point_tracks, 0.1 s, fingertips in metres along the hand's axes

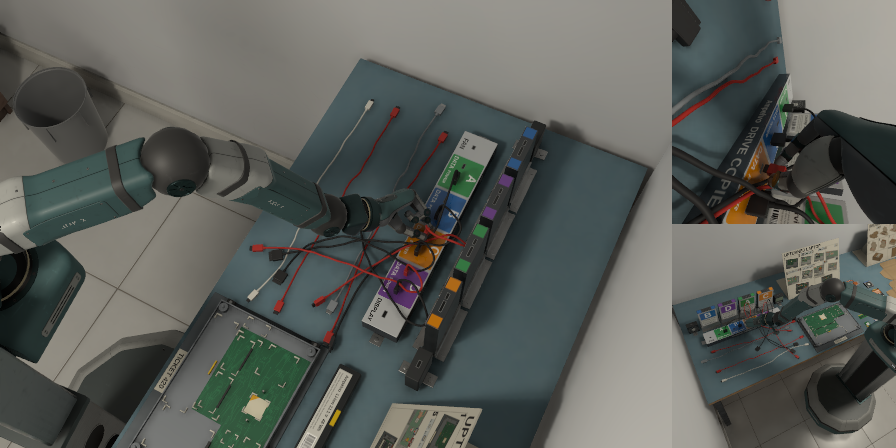R 174 11 1516, 66 58 47, 55 -81 22, 2, tips 12 35 125, 16 58 126, 6 45 62. Base. Camera 1431, -7 -44 -89
0: (384.6, 192.0, 1.460)
1: (420.2, 232.9, 1.514)
2: (426.0, 223.9, 1.518)
3 thumb: (0.012, 0.035, 0.125)
4 index: (0.016, 0.058, 0.126)
5 middle: (0.006, 0.045, 0.062)
base: (0.000, 0.000, 0.000)

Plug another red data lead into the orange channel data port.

0: (384.6, 192.1, 1.459)
1: (420.5, 232.5, 1.514)
2: (425.8, 224.3, 1.518)
3 thumb: (0.016, 0.048, 0.121)
4 index: (0.018, 0.045, 0.121)
5 middle: (0.006, 0.045, 0.063)
